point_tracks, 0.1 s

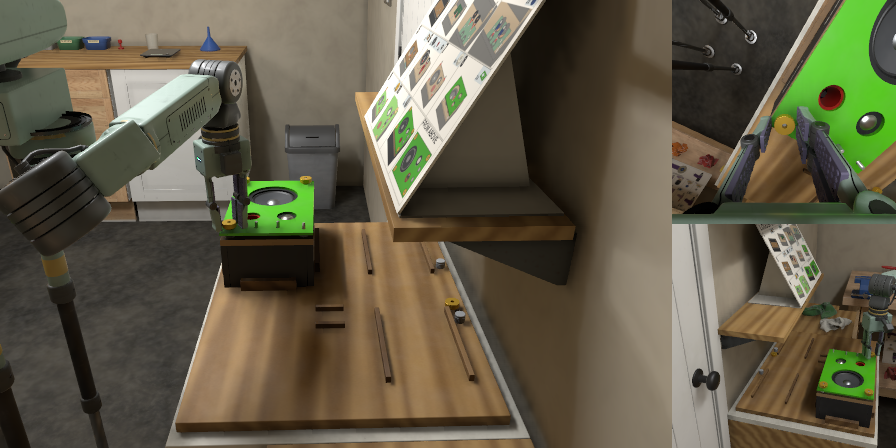R -196 -11 1016, 0 90 44, 84 -24 49, 32. Base. Camera 590, 0 -90 -44
0: (221.5, 154.2, 0.964)
1: (213.8, 220.5, 1.003)
2: (240.3, 213.8, 1.029)
base: (0.000, 0.000, 0.000)

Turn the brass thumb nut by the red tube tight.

0: (221.5, 154.2, 0.964)
1: (218.3, 222.6, 0.995)
2: (235.9, 211.9, 1.037)
